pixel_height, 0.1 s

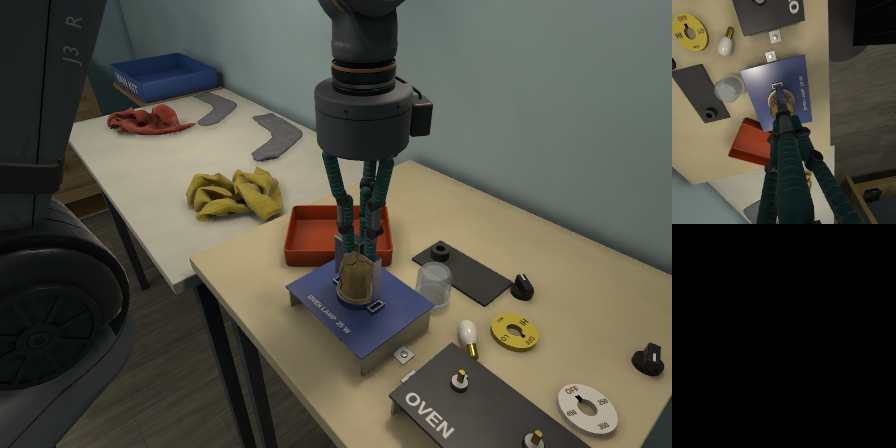R 26 322 419, 0 100 1, -35 1 -94, 18. Camera 474, -1 58 82, 100 2 0

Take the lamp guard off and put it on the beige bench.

R344248152500500500491
